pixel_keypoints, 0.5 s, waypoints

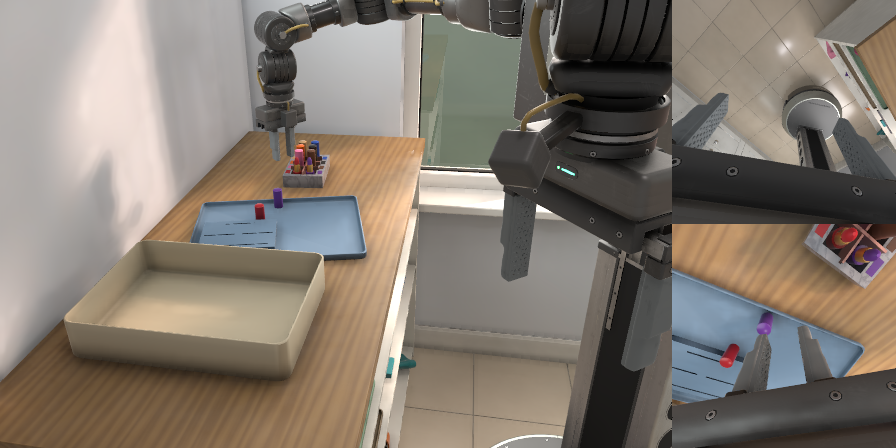R -127 -170 1491, 3 89 46, 78 -30 54, 30. L 169 56 446, 3 89 46, -43 -40 81, 110. Base. Camera 1519, -3 -89 -46

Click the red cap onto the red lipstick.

R417353432412434434431425435 L760381499673555499807693499 B500500500
